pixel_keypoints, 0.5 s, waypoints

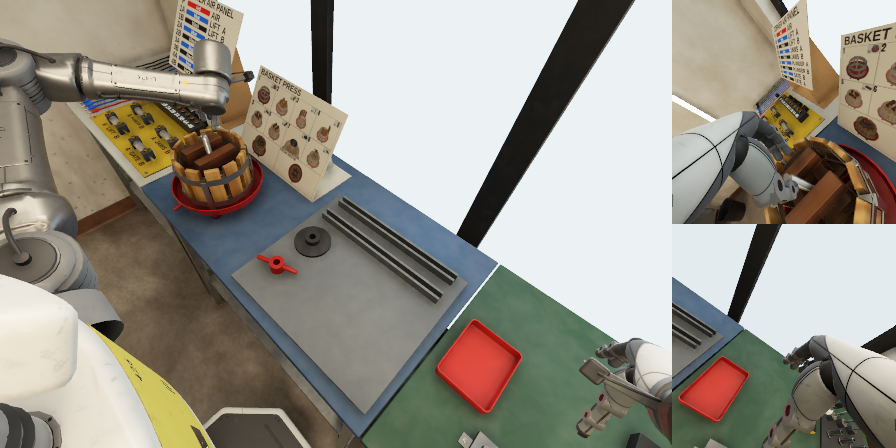R 361 227 447, -3 64 77, 71 -52 47, 104, tips 9 -10 133, 25 112 135, 7 113 135, -11 113 131. L -348 -287 895, -15 64 75, 61 66 -44, 38, tips 14 -23 134, 26 -77 135, 7 -78 135, -11 -44 71. Base. Camera 782, 3 -64 -77

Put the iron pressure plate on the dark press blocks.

R829701499741796500771695500 L409349491414417488416393504t500500500r500500500 B500500500
